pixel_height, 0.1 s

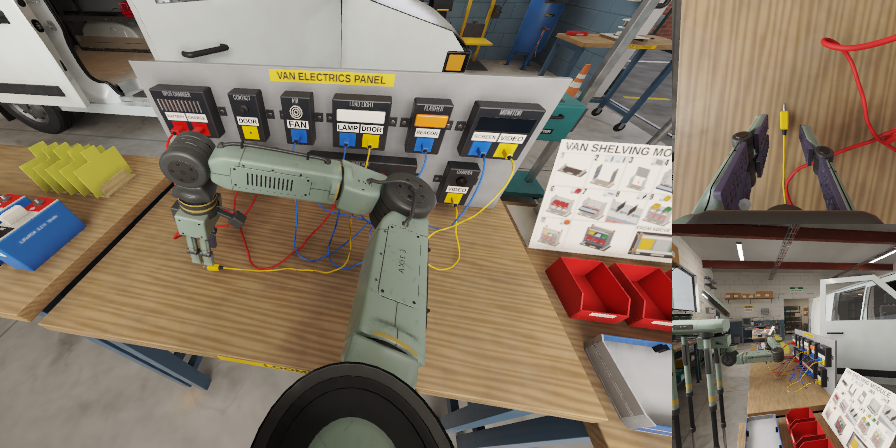R -297 450 352, -26 97 1, 6 0 100, 36. Base. Head 8 46. Camera 530, 0 72 69, 100 0 0

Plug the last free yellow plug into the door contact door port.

R208250077 B500500500
